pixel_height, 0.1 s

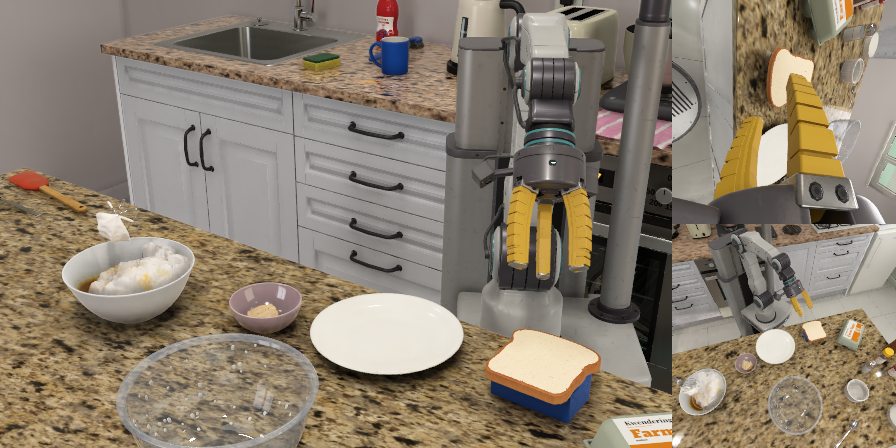R 248 476 908, -10 78 -62, -12 -63 -77, 58. Camera 601, -1 41 91, 100 2 0

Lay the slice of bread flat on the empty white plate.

R544281106500500500499
